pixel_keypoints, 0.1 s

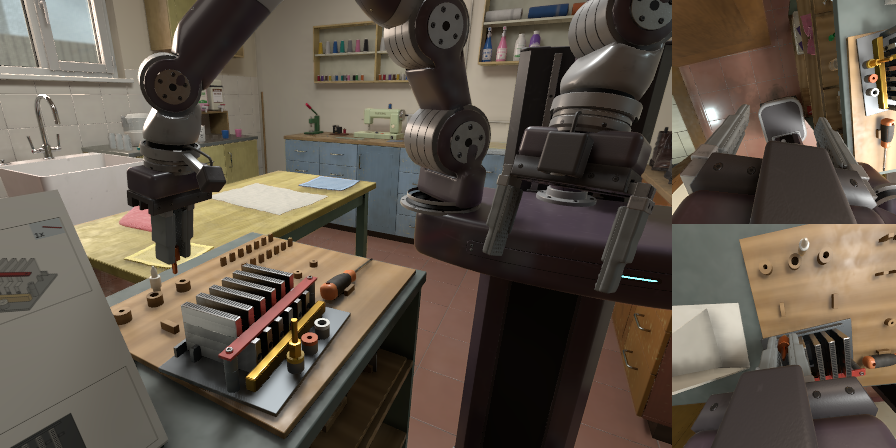R -230 37 527, -15 91 39, 47 -28 84, 16. L 205 35 364, -23 96 13, -64 -25 73, 94. Base. Camera 365, 1 -94 -33

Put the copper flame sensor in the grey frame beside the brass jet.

R375415475369544490380537465 L746369500653526500776583500 B500500500
